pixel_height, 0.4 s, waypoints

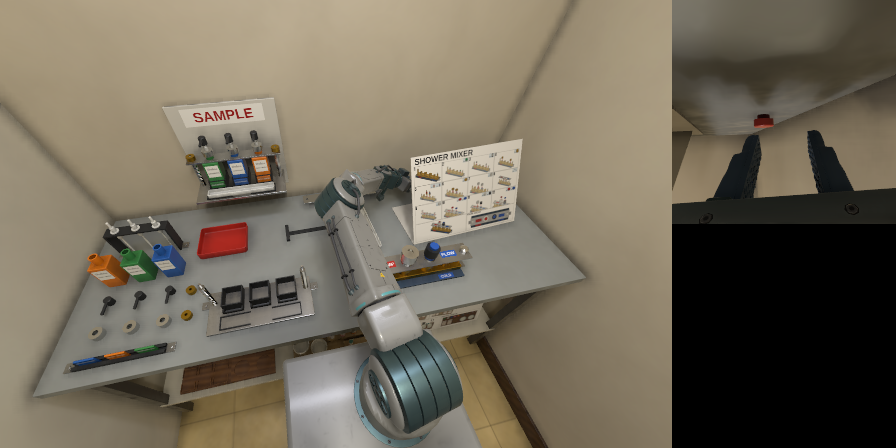R 315 693 846, 71 49 51, -58 1 81, 39. Base. Head -12 49. Camera 737, 0 75 66, 100 0 0

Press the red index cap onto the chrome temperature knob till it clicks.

R420180031503502497500 B500500500
